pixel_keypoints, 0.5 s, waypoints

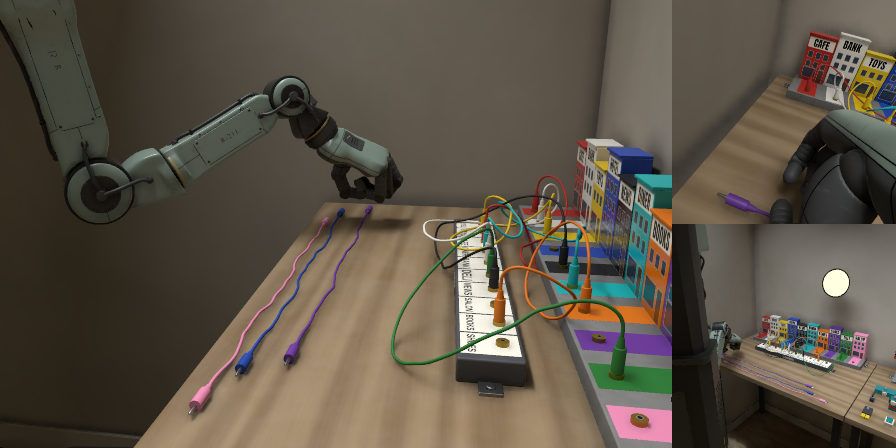R 64 -46 1204, 11 78 61, 98 2 -21, 9, tips 22 36 129, 24 76 131, 8 52 90, -13 48 80. Base. Camera 330, -1 -96 -28

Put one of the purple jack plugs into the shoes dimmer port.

R524394515524472514535472515t500500500i500500500m499500500r500500501 B500500500
